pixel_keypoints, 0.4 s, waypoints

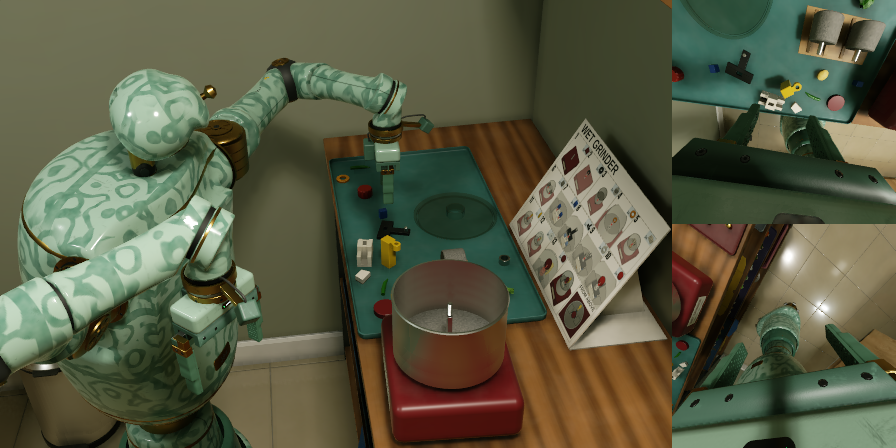R -151 182 1097, 7 82 57, -60 49 -64, 110. L 106 -74 1673, 5 83 56, 3 55 -83, 66. Base. Camera 1091, -6 -82 -57

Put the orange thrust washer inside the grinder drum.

R376595500421657500356741500 L529353581531439580529410577 B500500500
